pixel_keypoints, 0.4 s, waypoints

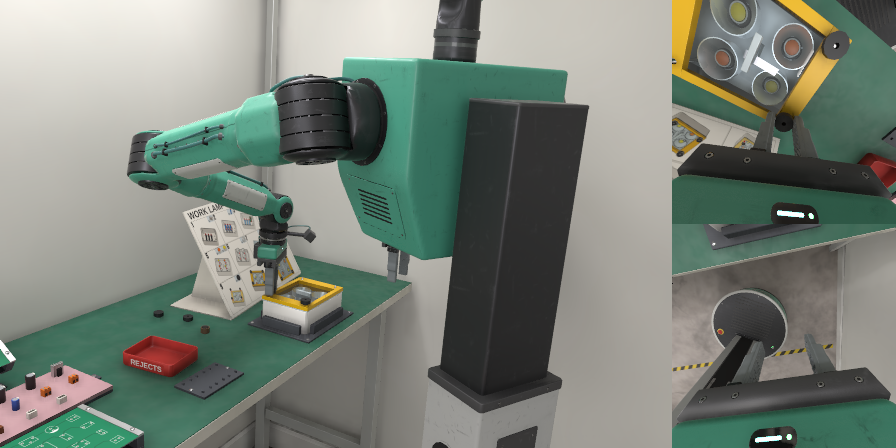R 146 116 1434, -6 97 24, 49 -19 85, 56. L -163 161 1522, -6 97 25, -16 23 -96, 24. Base. Camera 635, 6 -97 -24

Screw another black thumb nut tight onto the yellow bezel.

R565499500554578500567566500 L436528500430596510438594489 B500500500
